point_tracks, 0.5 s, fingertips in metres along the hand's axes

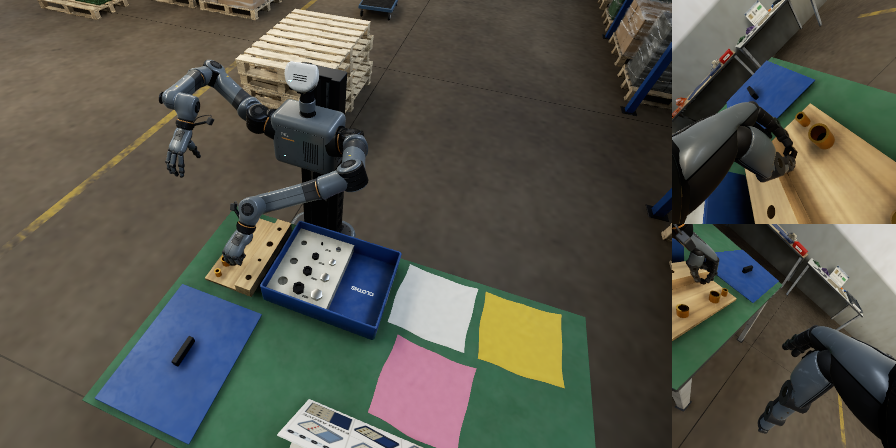R -570 -231 1401, -3 65 76, -38 69 -61, 96, tips 17 -13 122, 29 106 123, 6 107 125, -18 107 121. L -355 132 1303, -3 66 75, 52 -63 57, 4, tips 16 -31 123, 25 -60 125, 6 -45 64, -14 -42 57. Base. Camera 1985, 3 -65 -76
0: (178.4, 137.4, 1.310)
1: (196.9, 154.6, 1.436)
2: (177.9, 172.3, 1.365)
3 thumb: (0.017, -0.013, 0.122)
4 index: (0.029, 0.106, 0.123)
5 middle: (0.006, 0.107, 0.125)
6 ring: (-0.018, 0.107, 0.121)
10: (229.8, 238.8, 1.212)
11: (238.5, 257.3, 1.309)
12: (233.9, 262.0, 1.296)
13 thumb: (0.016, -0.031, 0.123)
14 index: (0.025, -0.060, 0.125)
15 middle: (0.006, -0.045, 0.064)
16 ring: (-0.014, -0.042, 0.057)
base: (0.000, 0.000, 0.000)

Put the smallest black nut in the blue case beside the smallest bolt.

0: (178.6, 137.3, 1.310)
1: (197.0, 154.5, 1.436)
2: (178.0, 172.2, 1.365)
10: (234.6, 226.3, 1.173)
11: (242.4, 246.6, 1.269)
12: (239.1, 250.7, 1.257)
13 thumb: (0.019, -0.040, 0.121)
14 index: (0.024, -0.051, 0.122)
16 ring: (-0.013, -0.042, 0.057)
